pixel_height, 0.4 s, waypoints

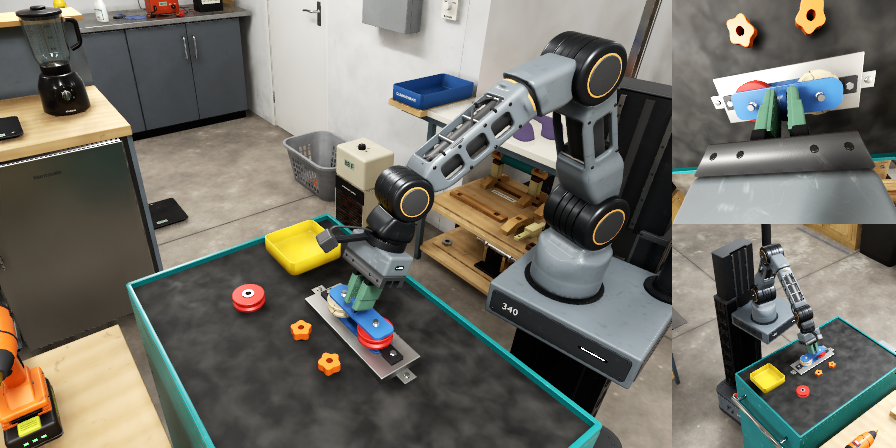R 41 527 602, -33 92 -22, -57 -1 82, 12. Base. Camera 598, 0 54 84, 100 0 0

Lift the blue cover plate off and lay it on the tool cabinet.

R361283101500500500488 B500500500
